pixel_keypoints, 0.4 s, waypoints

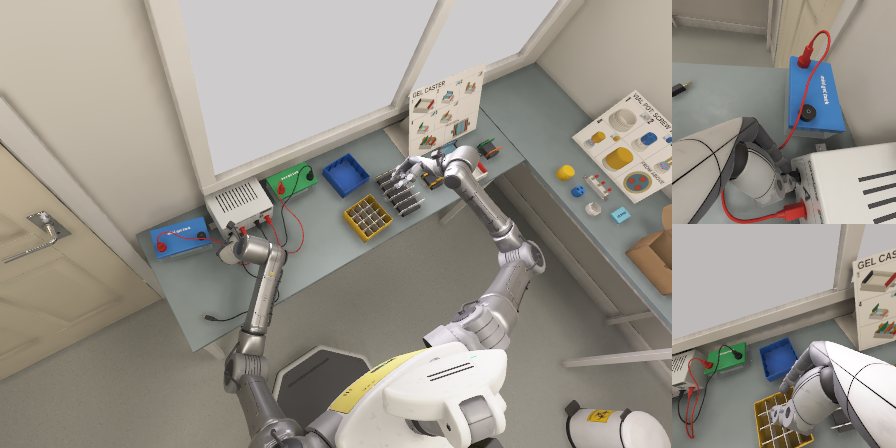R 200 -141 1231, -71 60 36, -20 -67 72, 10, tips 16 32 134, 16 69 135, 7 47 80, -11 43 71. L -353 49 1251, -11 -40 91, 74 -64 -19, 0, tips 17 -39 133, 17 -61 136, 7 -49 68, -11 -47 60. Base. Camera 2029, 18 -41 -89

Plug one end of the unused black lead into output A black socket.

R587400500559438503557433497t500500500i500500500m500500500r500500500 L389542502397514501393520501t506458476i510544472m500501500r500500500 B501500500
